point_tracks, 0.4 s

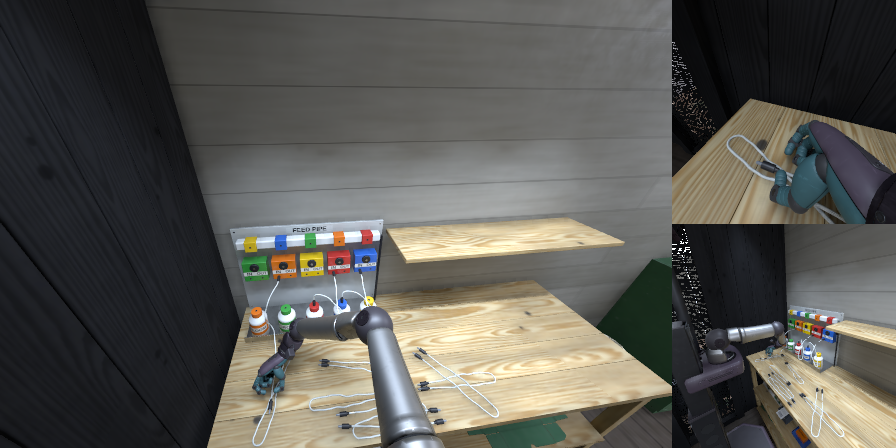R -231 597 785, 6 100 -6, -99 6 -11, 13, tips 17 27 107, 17 67 108, 7 44 75, -10 40 66, -22 39 60. Base. Camera 929, 0 -88 -47
0: (267.6, 358.0, 0.793)
1: (274.0, 392.7, 0.787)
2: (264.2, 394.1, 0.783)
3: (0.017, 0.027, 0.107)
4: (0.017, 0.067, 0.108)
5: (0.007, 0.044, 0.075)
6: (-0.010, 0.040, 0.066)
7: (-0.022, 0.039, 0.060)
base: (0.000, 0.000, 0.000)

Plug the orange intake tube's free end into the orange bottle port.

0: (268.3, 369.4, 0.784)
1: (274.4, 404.5, 0.779)
2: (264.5, 405.6, 0.776)
3: (0.018, 0.027, 0.107)
5: (0.006, 0.044, 0.075)
7: (-0.021, 0.039, 0.059)
